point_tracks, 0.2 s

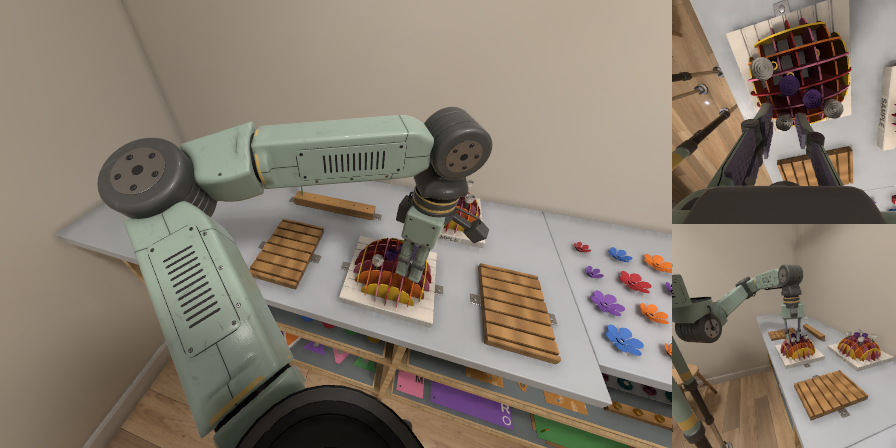R 147 74 502, 0 72 70, 54 -59 61, 30. Base. Camera 514, 0 -72 -70
0: (427.5, 215.6, 0.419)
1: (407.3, 271.1, 0.487)
2: (416.7, 253.5, 0.517)
base: (0.000, 0.000, 0.000)

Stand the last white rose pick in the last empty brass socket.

0: (427.5, 215.5, 0.418)
1: (406.9, 271.8, 0.486)
2: (417.0, 252.8, 0.518)
